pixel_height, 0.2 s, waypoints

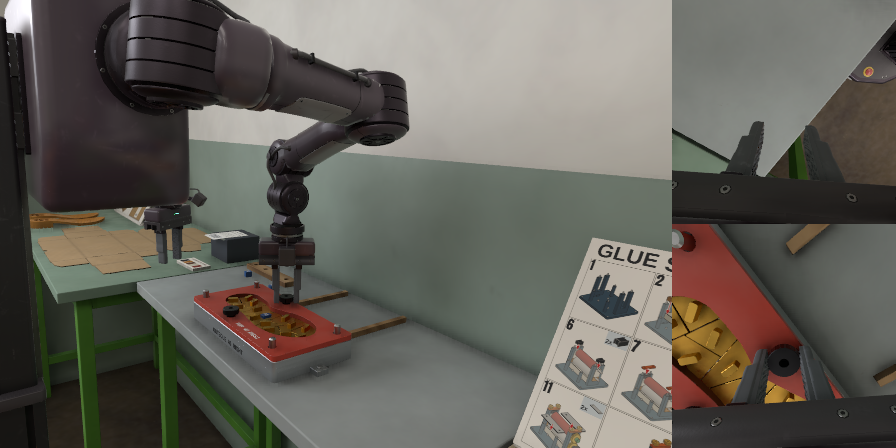R -92 337 951, 0 100 0, 100 0 10, 29. L -390 307 1126, 1 100 0, -38 1 -92, 38. Base. Camera 399, 1 19 98, 100 -3 0

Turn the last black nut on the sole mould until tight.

R285295062500499500515 L169255092 B500500500
